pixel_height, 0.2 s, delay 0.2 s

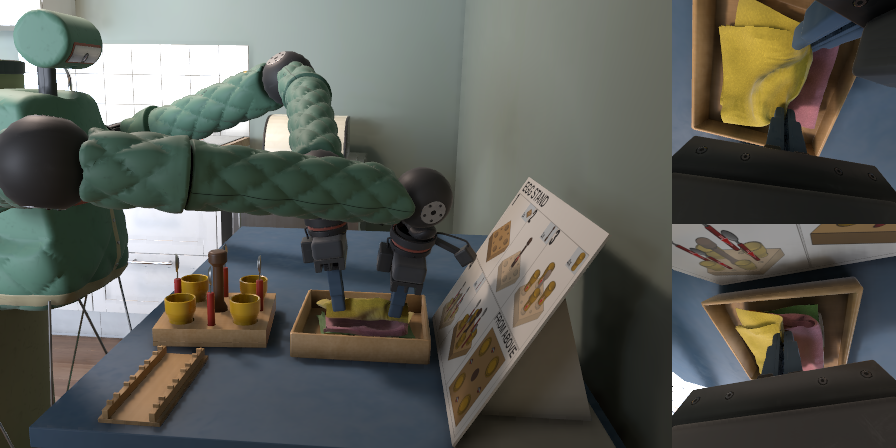R 103 358 987, -12 93 34, -5 33 -94, 3. L 10 353 996, 15 99 4, -5 5 -100, 3. Base. Camera 419, 0 22 98, 100 -2 0

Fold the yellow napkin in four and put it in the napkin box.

R394315056501499500502 L336310059502499500497 B500500500
